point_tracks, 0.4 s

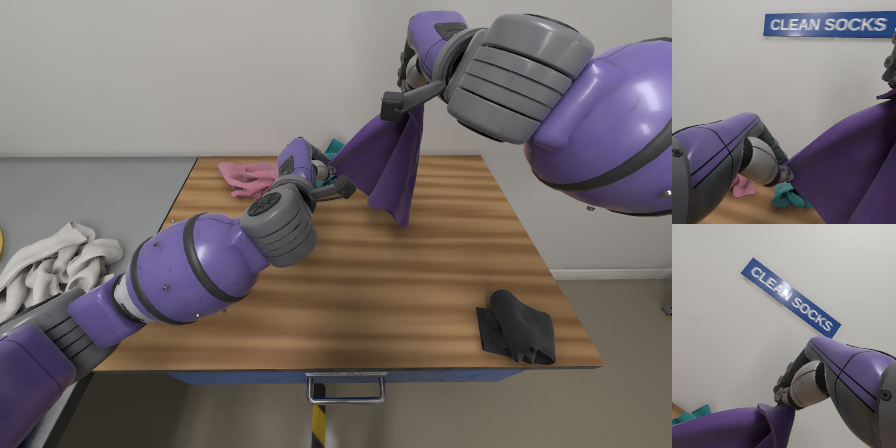R 104 -208 392, -2 0 100, -5 -100 -1, 0, tips 15 43 125, 21 50 126, 3 53 126, -12 44 120. L -14 -107 493, 47 -8 88, 50 84 -19, 0, tips 14 -39 125, 17 -53 126, 3 -49 126, -13 -47 122. Base. Head 0 50. Camera 1302, 0 -64 -77
0: (440.5, 18.9, 0.272)
1: (406.5, 87.8, 0.392)
2: (405.8, 74.1, 0.392)
3: (0.015, 0.043, 0.125)
4: (0.021, 0.050, 0.126)
5: (0.003, 0.053, 0.126)
6: (-0.012, 0.044, 0.120)
10: (286.5, 156.0, 0.388)
11: (330.2, 169.4, 0.491)
12: (324.8, 160.8, 0.495)
13: (0.014, -0.039, 0.125)
14: (0.017, -0.053, 0.126)
15: (0.003, -0.049, 0.126)
16: (-0.013, -0.047, 0.122)
base: (0.000, 0.000, 0.000)
head: (-0.001, 0.871)

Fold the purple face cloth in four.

0: (458.9, 26.1, 0.278)
1: (416.4, 95.1, 0.397)
2: (414.8, 81.9, 0.398)
3: (0.018, 0.072, 0.110)
4: (0.019, 0.032, 0.117)
5: (0.005, 0.042, 0.120)
10: (277.8, 131.7, 0.369)
11: (321.6, 159.8, 0.475)
12: (318.4, 149.7, 0.479)
13: (0.018, -0.065, 0.114)
14: (0.019, -0.036, 0.119)
15: (0.005, -0.041, 0.122)
head: (-0.002, 0.868)
